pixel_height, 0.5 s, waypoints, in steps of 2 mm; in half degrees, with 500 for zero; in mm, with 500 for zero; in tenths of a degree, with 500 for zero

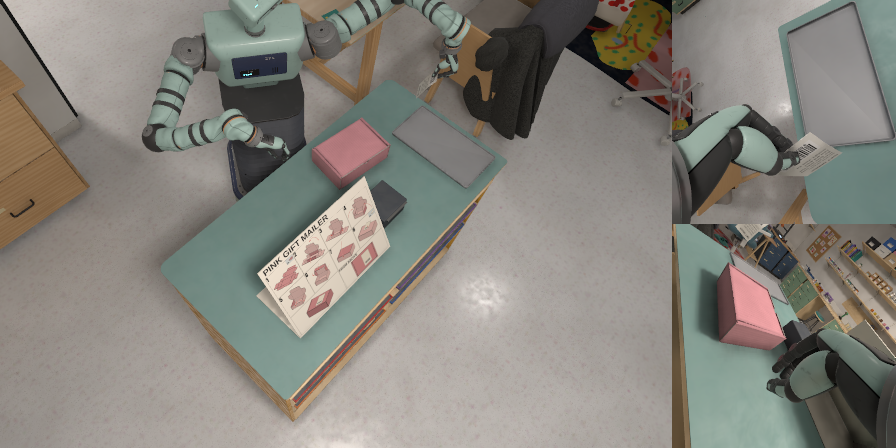R -118 1273 898, 17 99 -1, 98 -17 -7, 9, tips 13 29 104, 18 50 105, 4 50 105. L 415 1219 1219, -52 85 9, -84 -53 12, 0, tips 13 -32 104, 17 -40 105, 4 -42 103. Base. Camera 2239, 5 89 46, 100 -5 0

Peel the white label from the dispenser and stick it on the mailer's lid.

R315144482500473499499t500500500i500500500m500499500 L412099510500539500500t504486495i500503499m500504498 B500500500
